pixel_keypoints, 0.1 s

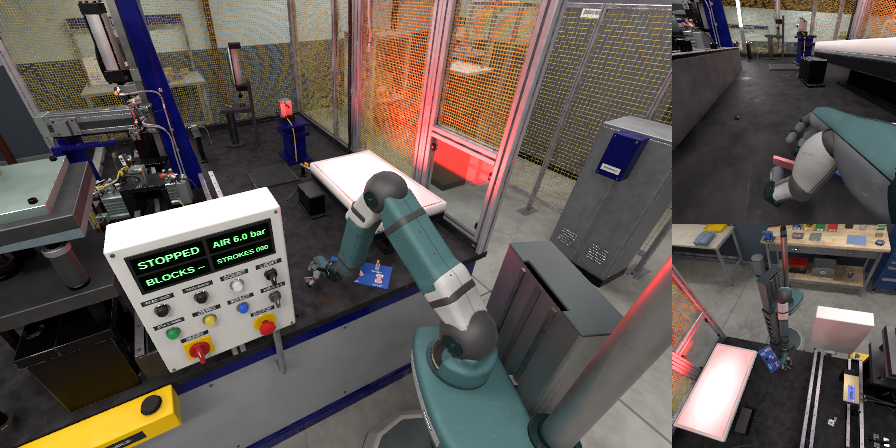R -104 191 1198, -63 61 49, 2 -61 79, 25, tips 16 19 107, 16 75 108, 7 43 74. Base. Camera 871, -1 -81 -58

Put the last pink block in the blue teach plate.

R492551502469585496471569504t500500500i500500500m500500500 B500500500
